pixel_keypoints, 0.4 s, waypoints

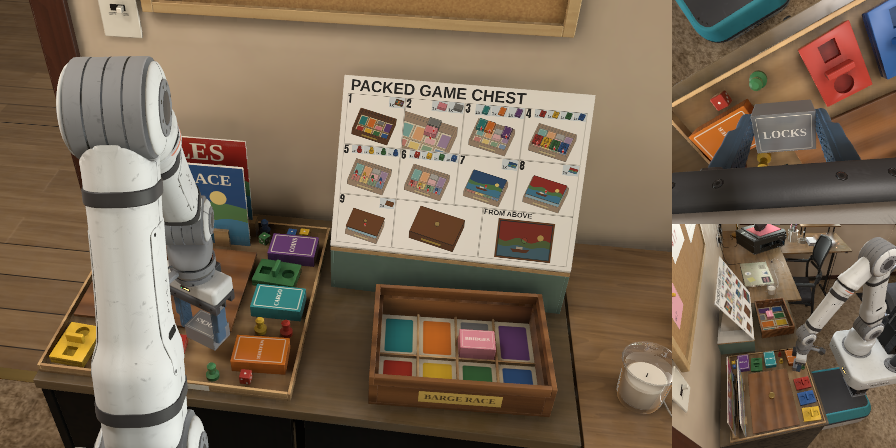R -217 166 1239, 0 77 64, -86 -33 39, 58. Base. Camera 1007, 0 -77 -64

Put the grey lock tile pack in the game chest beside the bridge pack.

R381541483401641481376607488 B500500500
